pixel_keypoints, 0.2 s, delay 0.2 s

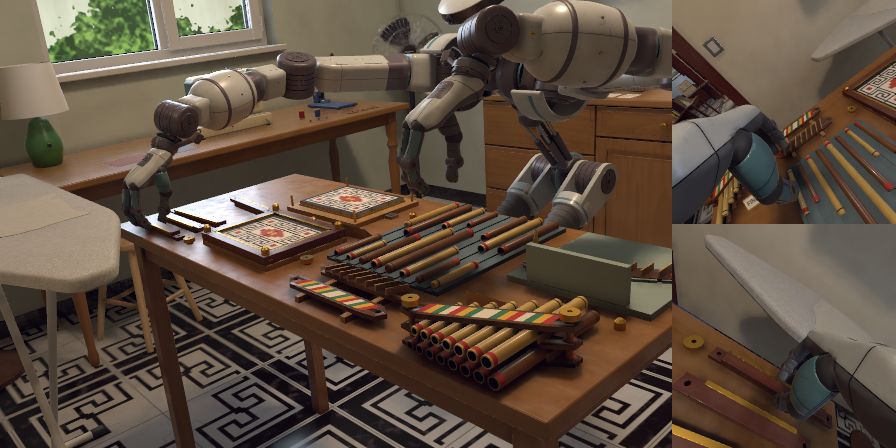R -442 -10 1596, 10 95 31, -76 27 -58, 20, tips 21 38 153, 30 78 154, 6 78 154. L 167 -80 1124, 10 95 31, 82 -25 51, 58, tips 22 -19 153, 30 -97 155, 6 -97 155. Base. Camera 1265, -10 -95 -31

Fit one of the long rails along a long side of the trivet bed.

R320389487333460486325464488t501513497i500492498m500495498 L593323500612421499580435501t500500500i500500500m500500500 B500500500
